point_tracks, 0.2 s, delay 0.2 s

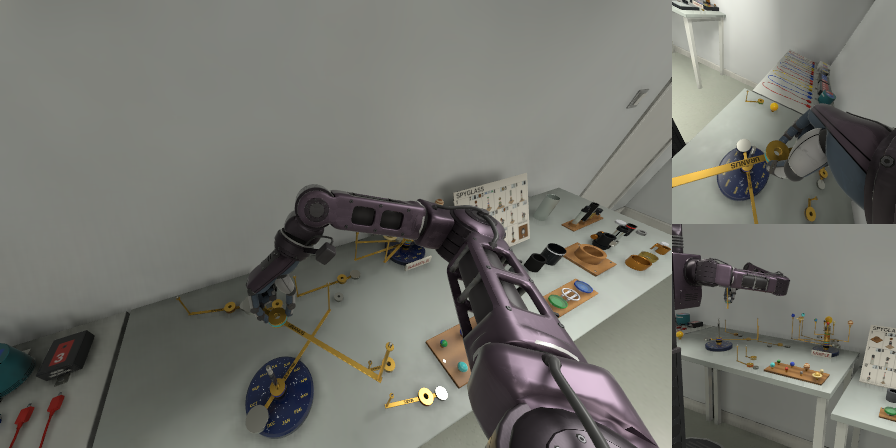R -105 156 396, 10 92 37, -95 19 -23, 17, tips 12 18 105, 12 56 106, 6 38 52, -8 36 47, -18 35 43. Base. Camera 636, 0 -78 -63
0: (259.1, 252.5, 0.351)
1: (284.9, 310.3, 0.400)
2: (263.4, 316.3, 0.392)
3: (0.012, 0.018, 0.105)
4: (0.012, 0.056, 0.106)
5: (0.006, 0.038, 0.052)
6: (-0.008, 0.036, 0.047)
7: (-0.018, 0.035, 0.043)
base: (0.000, 0.000, 0.000)

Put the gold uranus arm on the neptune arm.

0: (232.7, 297.9, 0.338)
1: (263.8, 349.0, 0.390)
2: (251.7, 356.4, 0.381)
3: (0.014, 0.036, 0.101)
4: (0.015, 0.038, 0.100)
6: (-0.008, 0.035, 0.048)
